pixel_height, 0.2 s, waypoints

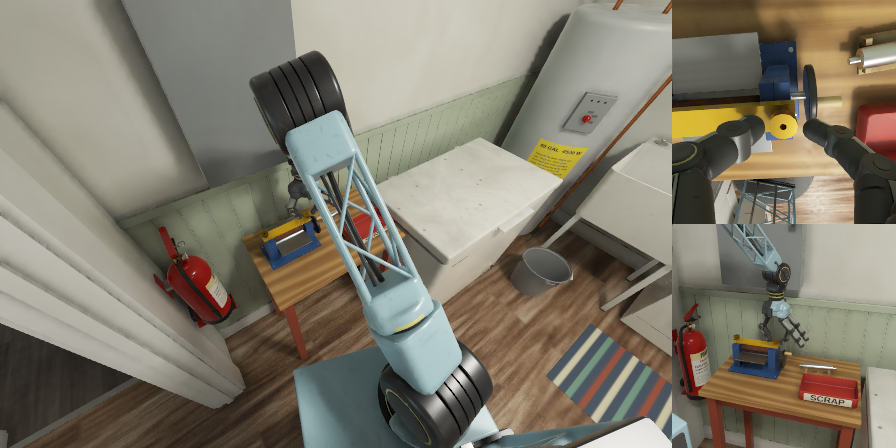R -119 753 737, -1 100 0, 90 1 45, 35, tips 0 -30 176, 30 124 157, 0 28 178, -30 124 157. Camera 917, 0 75 67, 100 0 0

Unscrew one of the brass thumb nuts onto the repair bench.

R305211163500548500501t500499500i500499501m500501500r500500500
